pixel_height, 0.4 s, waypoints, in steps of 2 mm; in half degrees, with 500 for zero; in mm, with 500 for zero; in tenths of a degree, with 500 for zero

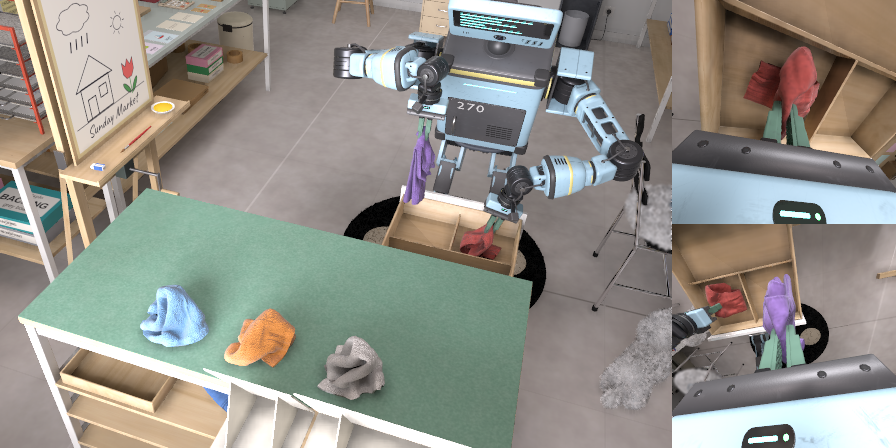R 298 960 1635, 0 100 1, -96 -1 29, 8. L 541 1256 1556, -23 97 5, -94 -24 23, 8. Base. Camera 2019, 2 63 78, 100 -4 0

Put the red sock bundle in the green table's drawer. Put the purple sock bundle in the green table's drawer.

R422134529500500500497 L492237369500495500496 B500500500
